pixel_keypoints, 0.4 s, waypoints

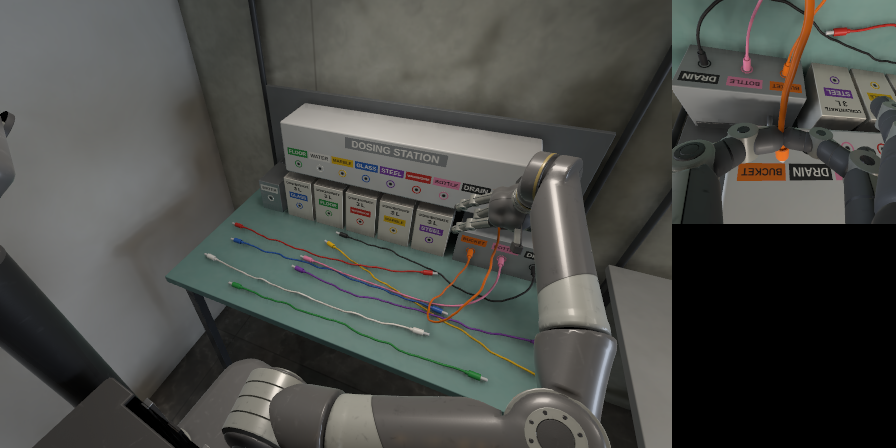R 400 2 853, 11 28 95, -96 -20 17, 0, tips 0 -12 158, 30 95 177, 0 7 161, -30 95 176. Base. Camera 1648, -2 -76 -65

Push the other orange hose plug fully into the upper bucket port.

R681473557668505542660503543t500520486i500499500m500468475r500500500 B500500500
